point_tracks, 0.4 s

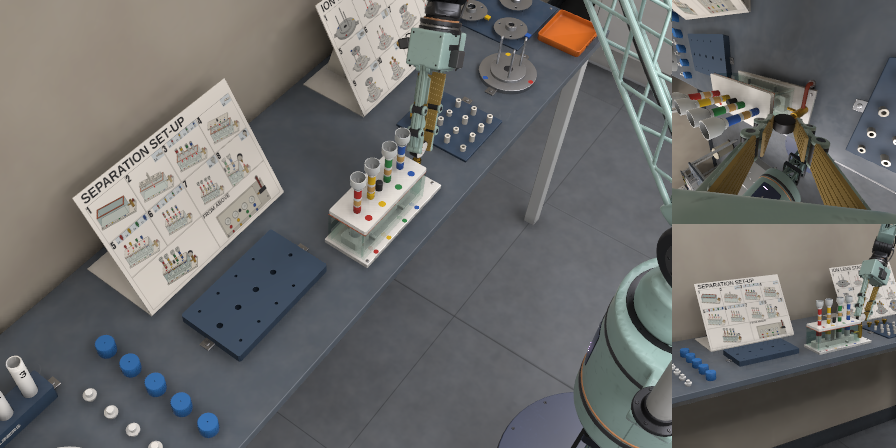R 188 -185 1900, -13 95 29, 52 -18 84, 40. Camera 1492, 1 -62 -78
0: (429.2, 85.3, 1.866)
1: (414.2, 140.7, 1.875)
2: (426.0, 138.0, 1.925)

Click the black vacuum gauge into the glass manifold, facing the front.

0: (428.0, 89.8, 1.875)
1: (414.1, 144.7, 1.889)
2: (424.1, 142.1, 1.932)
